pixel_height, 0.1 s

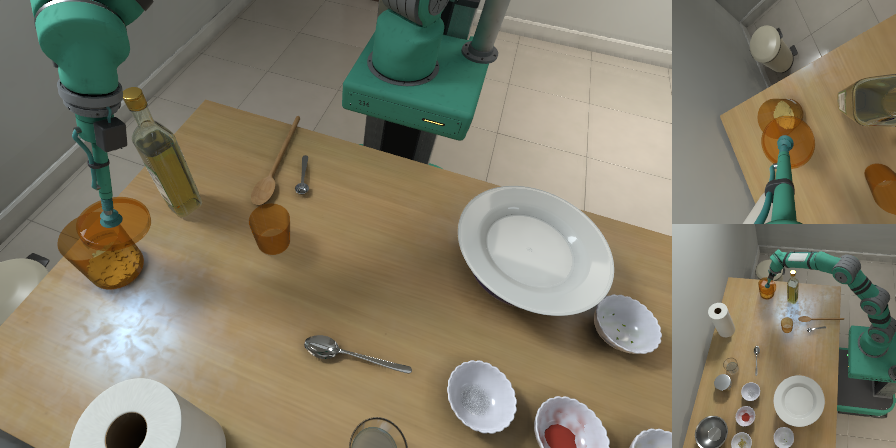R -356 538 366, -24 94 -24, 56 34 76, 0. Camera 698, 2 83 56, 100 -2 0

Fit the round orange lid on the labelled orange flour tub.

R093221153501505499500
